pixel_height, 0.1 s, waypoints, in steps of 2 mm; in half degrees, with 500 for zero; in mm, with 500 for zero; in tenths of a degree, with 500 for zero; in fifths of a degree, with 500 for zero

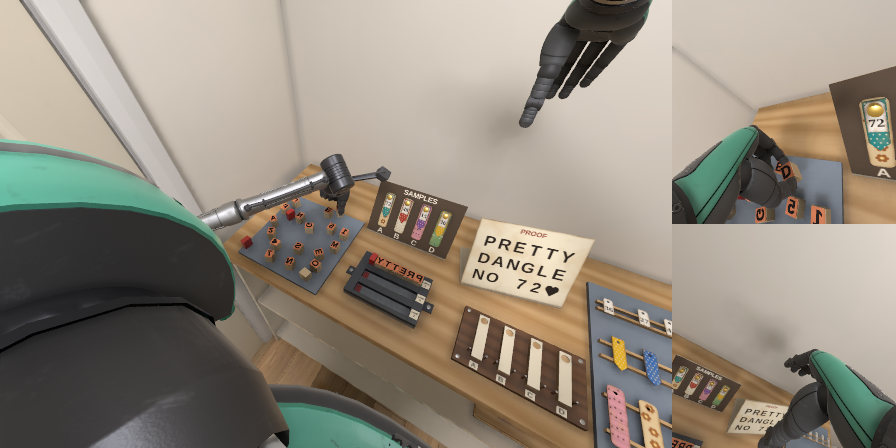R 281 165 376, 0 100 0, 60 0 80, 96, tips 15 -12 123, 21 106 124, 4 106 125, -13 107 122, -28 104 102. L -2 513 529, 0 100 1, 12 1 -99, 9, tips 15 -29 124, 15 -63 125, 6 -44 66, -10 -40 58, -21 -40 53. Base. Head 37 46. Camera 1390, -2 74 67, 100 3 0

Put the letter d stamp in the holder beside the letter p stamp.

R536101613500500500500 L343208444501532500491t501486496i502513495m500500497r500499499l500499499 B500500500 E499499
